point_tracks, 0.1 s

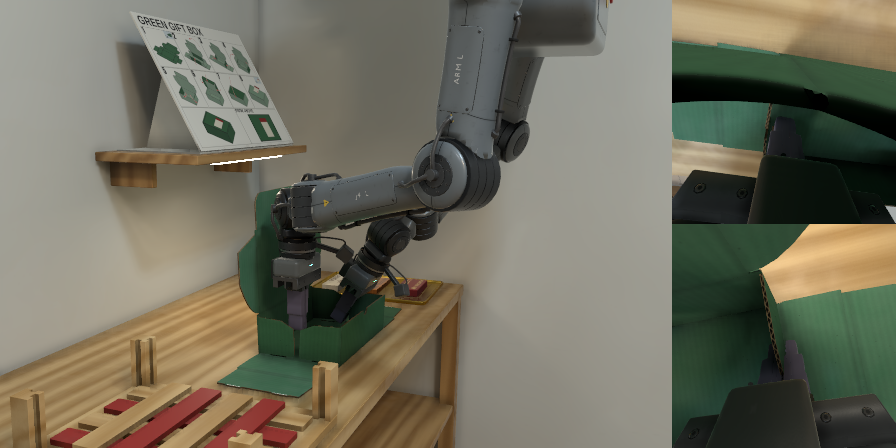R 9 190 1470, -48 82 32, 39 -13 91, 6. L -69 177 1253, -1 99 16, 41 -14 90, 0. Base. Camera 1241, 1 -99 -16
0: (367.0, 267.9, 1.431)
1: (336.7, 314.8, 1.458)
2: (341.6, 311.6, 1.482)
10: (296.7, 256.0, 1.233)
11: (299.1, 319.8, 1.262)
12: (294.0, 322.8, 1.244)
base: (0.000, 0.000, 0.000)

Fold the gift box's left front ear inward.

0: (367.8, 270.9, 1.432)
1: (338.2, 317.2, 1.462)
2: (341.9, 314.7, 1.481)
10: (297.0, 240.7, 1.225)
11: (299.5, 305.4, 1.253)
12: (294.4, 308.2, 1.235)
